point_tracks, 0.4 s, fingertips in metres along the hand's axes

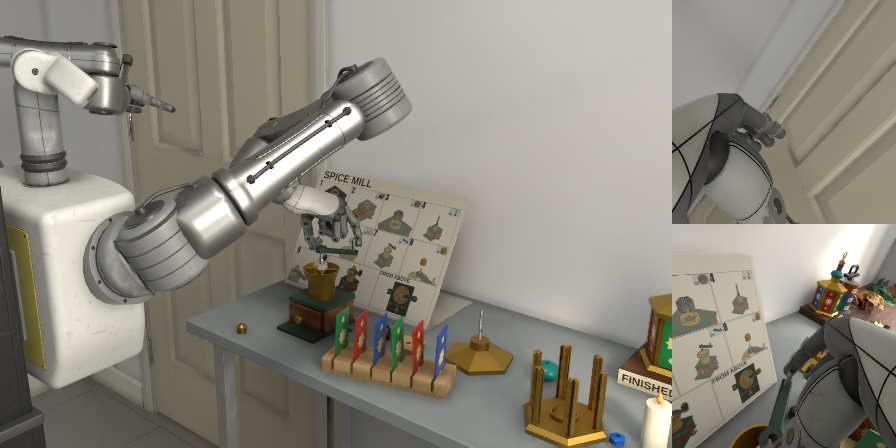R -1 34 1514, 23 78 58, 95 -4 -32, 53, tips 11 4 134, 17 96 136, 7 49 68, -11 47 60. L -427 -287 1785, 64 9 76, 73 23 -64, 104, tips 9 10 133, 25 -112 135, 7 -113 135, -11 -113 131. Base. Camera 690, 0 -95 -31
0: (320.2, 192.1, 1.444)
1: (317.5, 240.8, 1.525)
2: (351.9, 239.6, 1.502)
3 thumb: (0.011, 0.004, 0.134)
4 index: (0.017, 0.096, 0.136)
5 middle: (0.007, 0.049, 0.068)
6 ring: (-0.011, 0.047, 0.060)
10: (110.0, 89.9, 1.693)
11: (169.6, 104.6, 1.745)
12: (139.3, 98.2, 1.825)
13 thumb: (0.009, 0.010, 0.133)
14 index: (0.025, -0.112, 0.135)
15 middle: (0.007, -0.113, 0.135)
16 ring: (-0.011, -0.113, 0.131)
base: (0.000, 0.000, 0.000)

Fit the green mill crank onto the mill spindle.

0: (320.5, 197.3, 1.447)
1: (321.3, 245.5, 1.526)
2: (348.5, 244.6, 1.507)
3 thumb: (0.012, 0.014, 0.135)
4 index: (0.017, 0.087, 0.136)
5 middle: (0.007, 0.048, 0.068)
6 ring: (-0.011, 0.046, 0.060)
10: (110.0, 89.9, 1.693)
11: (169.7, 104.6, 1.745)
12: (139.3, 98.1, 1.824)
